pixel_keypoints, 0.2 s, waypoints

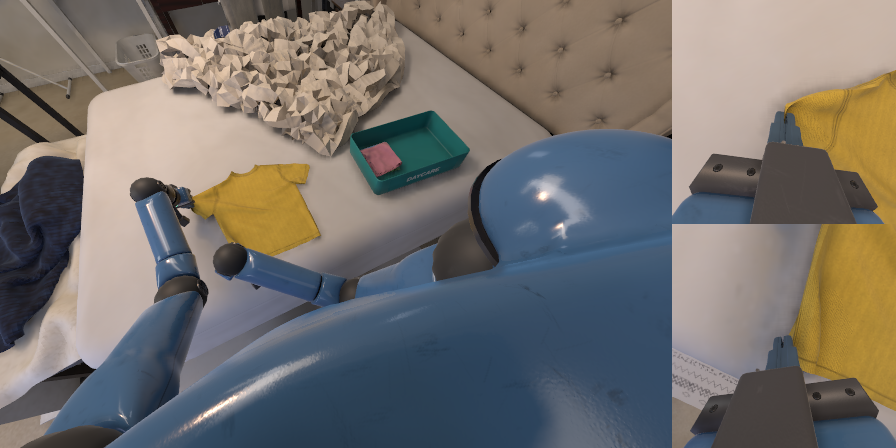R -325 126 724, -36 20 91, 49 -79 37, 2. L -541 -73 824, -16 6 98, 91 -36 18, 3. Base. Camera 735, 0 -47 -88

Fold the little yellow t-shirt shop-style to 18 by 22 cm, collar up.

R396556501397561503399556499 L333460508356465508347470506
